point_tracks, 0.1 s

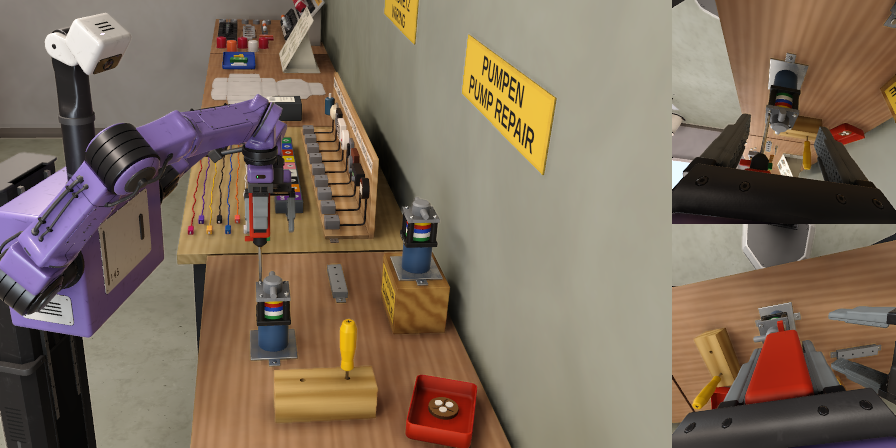R -155 -14 1527, -4 91 42, -12 -43 90, 46. L -143 6 1638, 4 99 -15, 99 -2 11, 80. Base. Camera 938, 4 -90 -43
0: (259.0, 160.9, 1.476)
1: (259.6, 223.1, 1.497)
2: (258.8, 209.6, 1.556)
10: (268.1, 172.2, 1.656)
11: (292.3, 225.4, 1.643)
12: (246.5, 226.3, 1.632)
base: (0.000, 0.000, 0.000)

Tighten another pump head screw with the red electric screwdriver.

0: (259.9, 164.1, 1.480)
1: (259.7, 225.1, 1.505)
2: (259.0, 213.6, 1.555)
10: (268.7, 172.3, 1.656)
11: (292.8, 225.5, 1.644)
12: (247.0, 226.4, 1.632)
